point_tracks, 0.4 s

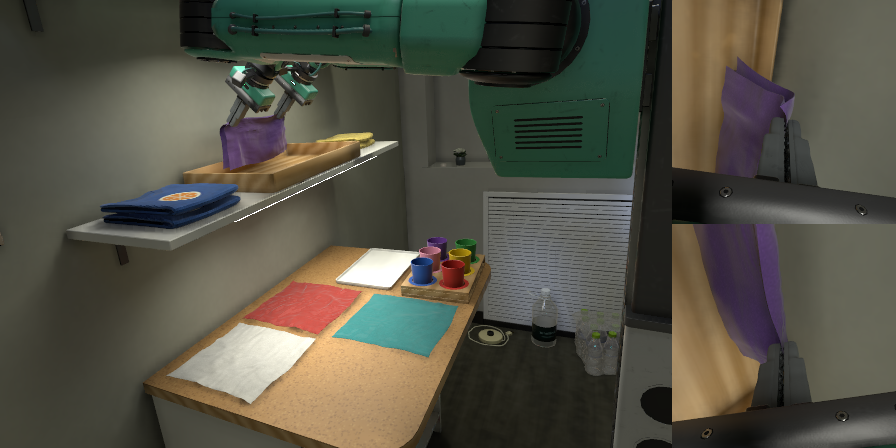R -159 -314 1271, -54 64 55, -69 -71 14, 2. L -254 -257 1113, -55 63 55, -69 -71 14, 2. Base. Camera 601, -10 -95 -30
0: (299.8, 77.4, 1.205)
1: (281.4, 114.6, 1.269)
2: (276.2, 109.4, 1.272)
10: (254.1, 80.1, 1.047)
11: (229.6, 116.2, 1.114)
12: (235.4, 122.2, 1.111)
base: (0.000, 0.000, 0.000)

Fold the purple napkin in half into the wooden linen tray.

0: (294.6, 80.3, 1.215)
1: (276.3, 116.8, 1.280)
2: (271.6, 112.0, 1.283)
10: (249.2, 83.4, 1.058)
11: (225.4, 119.1, 1.125)
12: (230.6, 124.6, 1.123)
